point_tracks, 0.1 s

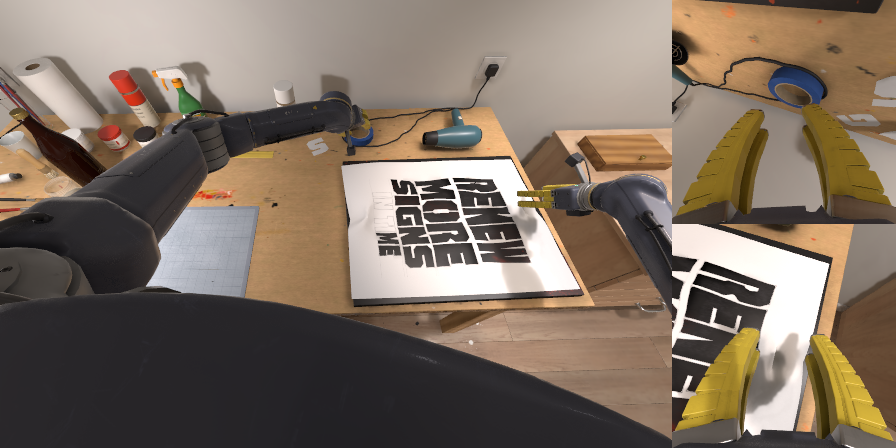R 584 -83 780, -13 -11 98, 98 -19 11, 62. L 73 -339 914, 32 -20 93, -91 22 36, 47. Head 15 59. Camera 709, 0 -52 -86
0: (574.0, 195.3, 0.662)
1: (520.0, 197.4, 0.775)
2: (544.8, 192.5, 0.784)
10: (346.2, 119.4, 0.803)
11: (347.1, 128.5, 0.926)
12: (365.1, 121.6, 0.902)
head: (0.269, 1.029)

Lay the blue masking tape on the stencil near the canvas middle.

0: (574.1, 195.4, 0.662)
1: (520.2, 197.4, 0.775)
2: (544.6, 192.6, 0.784)
10: (353.4, 118.6, 0.821)
11: (354.0, 124.9, 0.942)
12: (372.1, 124.5, 0.920)
